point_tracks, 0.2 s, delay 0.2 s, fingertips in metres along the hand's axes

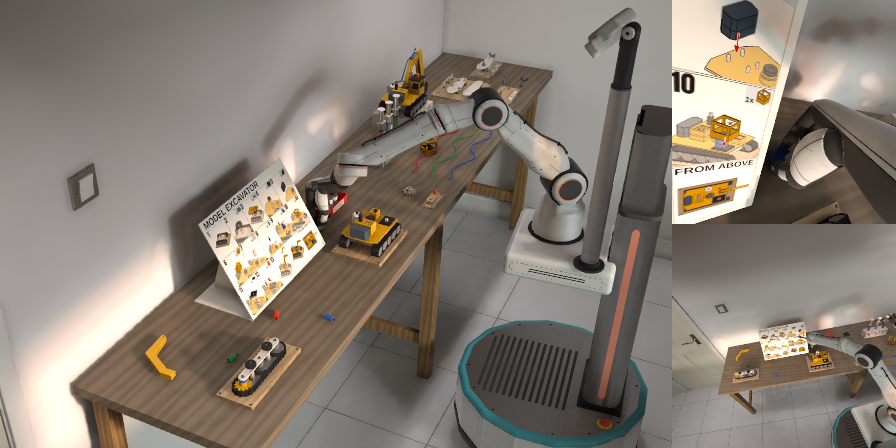R -61 -5 2694, -10 87 48, -49 -46 74, 6, tips 21 45 177, 22 83 178, 9 62 94, -14 58 83, -30 58 75. Base. Camera 1447, 0 -85 -53
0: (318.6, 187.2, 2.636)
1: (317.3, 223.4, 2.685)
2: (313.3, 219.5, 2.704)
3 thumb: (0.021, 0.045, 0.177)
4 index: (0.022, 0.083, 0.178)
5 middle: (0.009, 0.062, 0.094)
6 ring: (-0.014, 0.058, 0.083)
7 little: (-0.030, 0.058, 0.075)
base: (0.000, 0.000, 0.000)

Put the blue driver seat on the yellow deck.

0: (320.4, 172.2, 2.611)
1: (319.8, 208.8, 2.661)
2: (315.4, 206.4, 2.673)
3 thumb: (0.022, 0.057, 0.174)
4 index: (0.024, 0.072, 0.175)
5 middle: (0.009, 0.063, 0.090)
6 ring: (-0.015, 0.059, 0.079)
7 little: (-0.030, 0.059, 0.073)
